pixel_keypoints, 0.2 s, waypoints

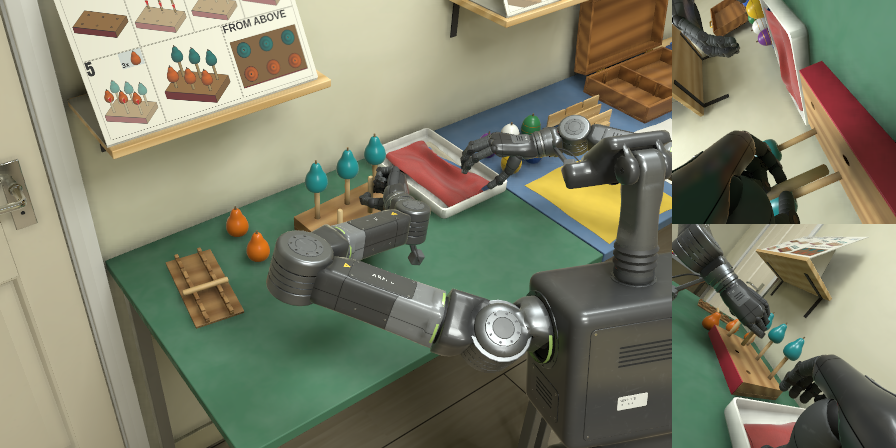R 323 -109 1723, -58 62 53, -82 -45 -36, 62, tips 15 8 124, 21 85 125, 4 85 125, -13 86 121, -27 88 109. L 66 -72 1650, -74 -13 66, -62 52 -59, 2, tips 18 -34 106, 18 -57 108, 7 -44 67, -10 -42 60, -21 -40 55. Base. Camera 1083, 0 -78 -62

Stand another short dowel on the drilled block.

R678373500656440500627413499t500499500i500500500m500500500l500500500 L574460500527453502531448499t500498499i500503499m500500500r500500500l500500500 B500500500
